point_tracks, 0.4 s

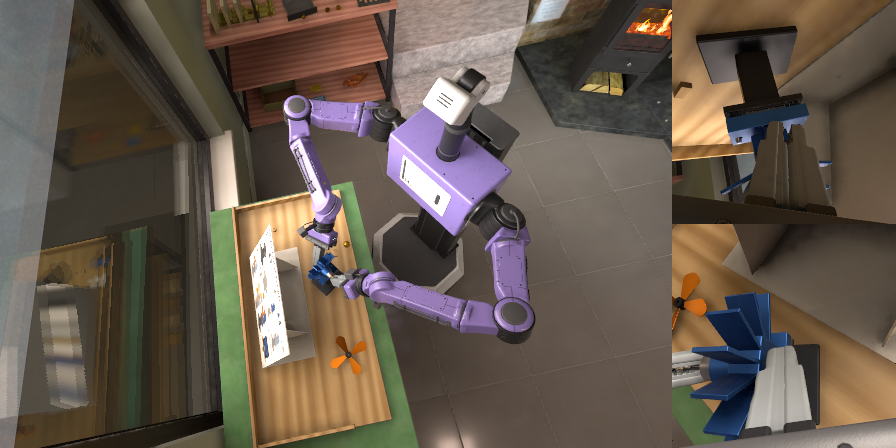R -62 126 1228, -16 90 41, -81 -36 47, 0. L 1 186 1202, -64 3 77, -66 50 -57, 4. Base. Camera 1314, -9 -39 -92
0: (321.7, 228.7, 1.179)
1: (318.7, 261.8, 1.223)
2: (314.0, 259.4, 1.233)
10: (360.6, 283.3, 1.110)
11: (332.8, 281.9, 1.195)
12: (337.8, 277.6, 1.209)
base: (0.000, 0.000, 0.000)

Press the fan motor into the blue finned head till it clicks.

0: (323.2, 230.2, 1.178)
1: (320.5, 263.5, 1.222)
2: (315.8, 261.2, 1.231)
10: (357.8, 281.6, 1.115)
11: (330.7, 279.9, 1.201)
12: (334.8, 276.4, 1.213)
